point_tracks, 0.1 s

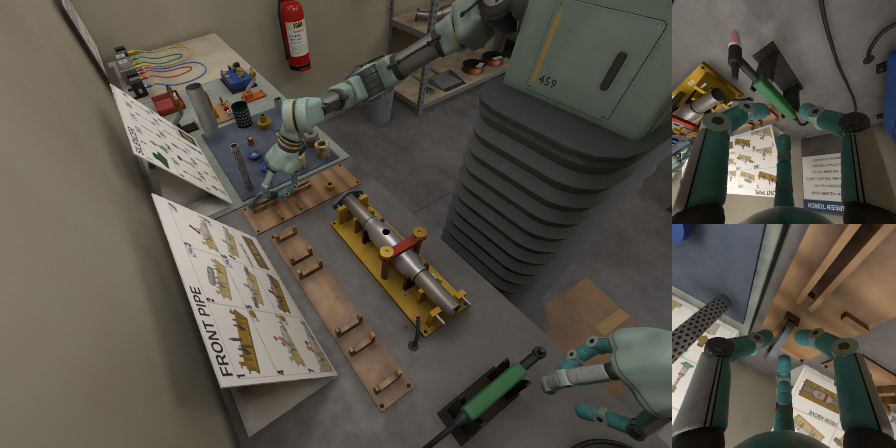R -180 -95 924, -38 70 61, 50 71 -50, 30, tips 0 -23 146, 19 12 146, -20 12 147. L 315 221 436, -32 57 76, 46 79 -40, 42, tips 0 29 147, 25 -14 147, -25 -14 147. Base. Camera 687, -7 -64 -76
0: (283.8, 155.1, 0.850)
1: (268.6, 184.1, 0.936)
2: (275.6, 195.6, 0.911)
3: (0.000, -0.023, 0.146)
4: (0.019, 0.012, 0.146)
5: (-0.020, 0.012, 0.147)
10: (666.8, 366.8, 0.345)
11: (586.6, 410.5, 0.424)
12: (552.3, 365.0, 0.448)
13: (0.000, 0.029, 0.147)
14: (0.025, -0.014, 0.147)
15: (-0.025, -0.014, 0.147)
base: (0.000, 0.000, 0.000)

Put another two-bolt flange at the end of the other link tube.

0: (283.1, 157.5, 0.855)
1: (267.9, 186.1, 0.940)
2: (274.8, 197.6, 0.915)
5: (-0.020, 0.012, 0.146)
10: (667.1, 366.5, 0.345)
11: (586.9, 410.3, 0.424)
12: (552.4, 364.7, 0.448)
13: (0.000, 0.029, 0.146)
14: (0.025, -0.015, 0.147)
15: (-0.025, -0.015, 0.147)
